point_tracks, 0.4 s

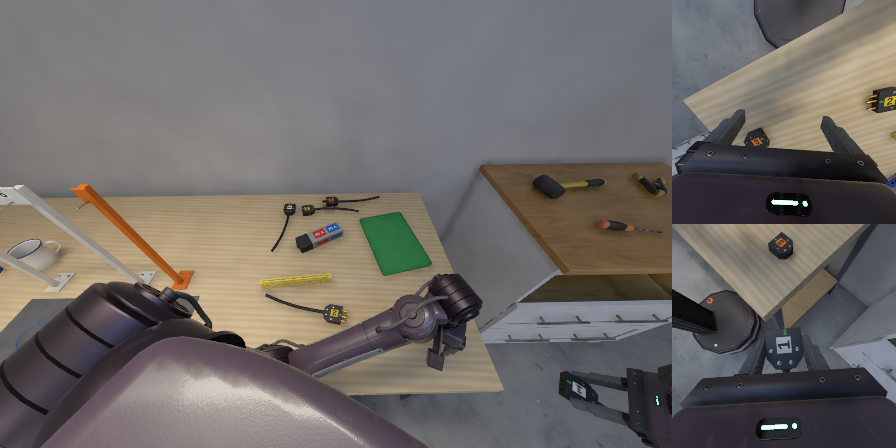R 517 352 474, -44 30 85, 63 -57 53, 50. L 202 270 537, 0 68 73, -87 -35 33, 110. Base. Head 29 47. Camera 1513, 0 -68 -73
0: (678.0, 413.3, 0.372)
1: (578.5, 405.9, 0.455)
2: (580.3, 374.2, 0.492)
10: (435.8, 316.6, 0.450)
11: (393.4, 322.0, 0.559)
12: (447.7, 350.4, 0.515)
base: (0.000, 0.000, 0.000)
head: (0.508, 0.816)

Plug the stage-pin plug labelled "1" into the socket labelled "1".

0: (678.1, 413.2, 0.372)
1: (578.7, 403.5, 0.458)
2: (580.2, 376.2, 0.489)
10: (421.5, 303.5, 0.465)
11: (389.5, 316.7, 0.564)
12: (426.5, 328.2, 0.546)
head: (0.507, 0.816)
